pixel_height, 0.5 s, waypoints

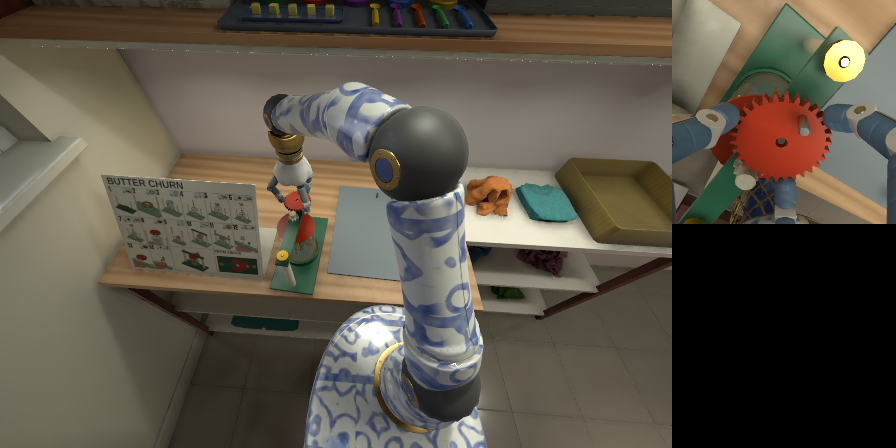R -105 526 462, -1 100 3, 100 1 -1, 69, tips 0 -44 146, 35 19 146, -37 23 146. Base. Camera 737, 0 81 58, 100 0 0

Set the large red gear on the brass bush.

R297200200500500500486t500503500i496497500m502498500 B500500500
